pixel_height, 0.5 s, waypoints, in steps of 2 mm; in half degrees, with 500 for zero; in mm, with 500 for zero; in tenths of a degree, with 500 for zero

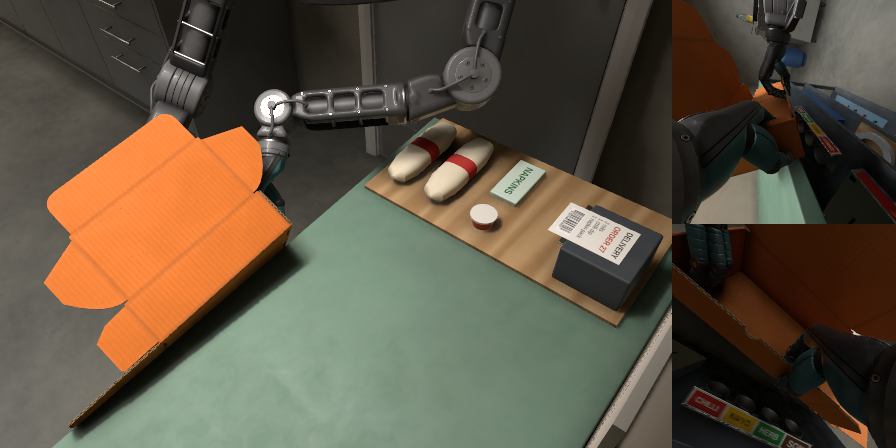R -328 827 556, 57 64 -52, 47 -77 -44, 0, tips 16 38 124, 22 51 124, 4 49 123, -12 47 121. L -173 781 692, 40 71 -58, 78 7 63, 8, tips 15 -39 123, 21 -61 123, 4 -63 123, -12 -65 120. Base. Camera 1608, -6 74 67, 100 8 0

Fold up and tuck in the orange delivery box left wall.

R185304401526499529500t502533483i498483491m501495497r500497499 L276231420524500530492t504471485i500509497m500502499r500503500 B500500500
